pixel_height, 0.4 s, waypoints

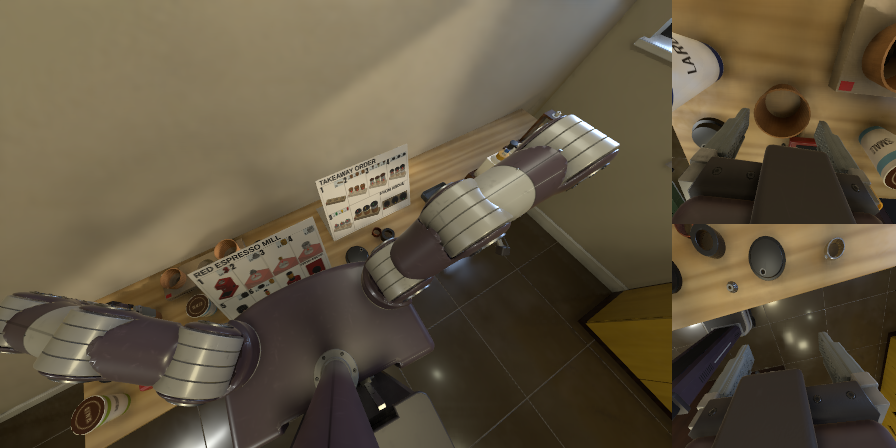R 435 708 298, 0 100 0, 91 0 40, 94. L -702 854 59, 0 100 0, 92 0 40, 94. Base. Camera 936, 0 89 46, 100 0 0

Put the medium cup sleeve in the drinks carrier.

R462240228 L141319049 B500500500
